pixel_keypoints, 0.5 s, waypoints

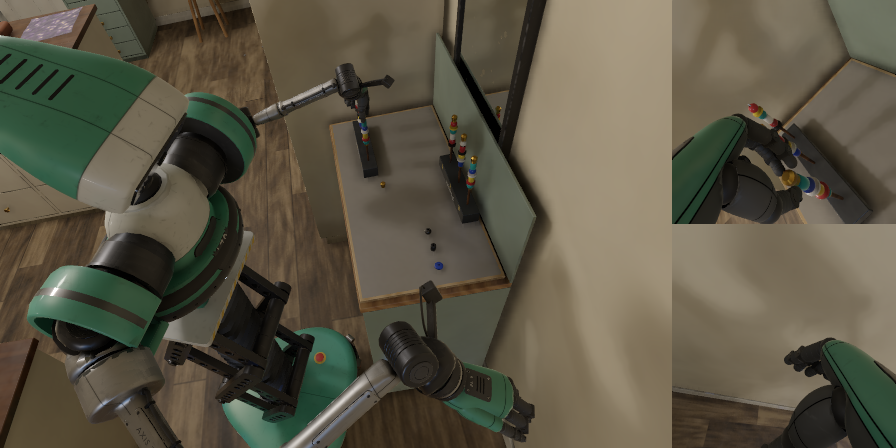R 219 272 652, 14 60 78, 96 9 -25, 96, tips 15 -12 123, 21 106 124, 4 106 125, -13 107 122, -28 104 102. L 82 -330 1286, 15 60 78, -9 80 -60, 17, tips 15 -31 125, 24 -63 126, 6 -63 125, -10 -40 66, -21 -39 60. Base. Camera 1865, -14 -60 -78

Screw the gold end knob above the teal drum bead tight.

R651725500 L522285501525340505527333496t501483496i499508498m499508498r500500497l501500497 B500500500
